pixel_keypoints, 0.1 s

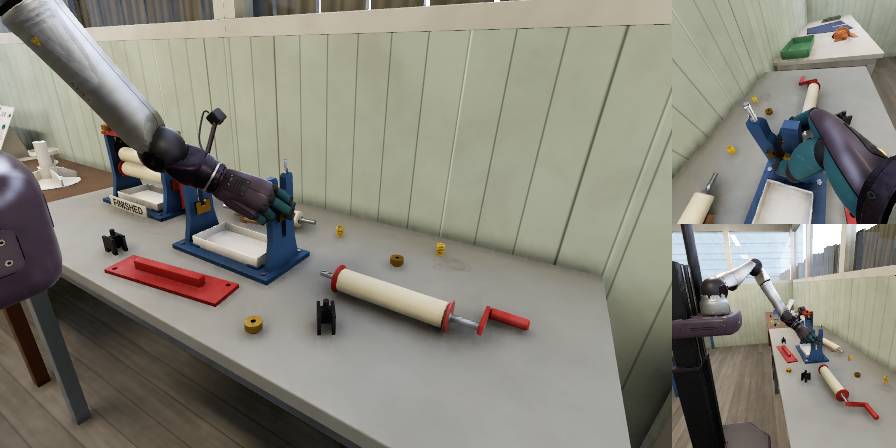R -113 -31 719, 37 39 85, 85 23 -47, 24, tips 14 27 124, 24 66 125, 6 66 125, -10 43 56, -22 42 51. Base. Camera 397, 2 -92 -40

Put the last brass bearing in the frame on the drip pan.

R411460520439497513449501523t503525492i498487496m500489496r500500500l500500500 B500500500
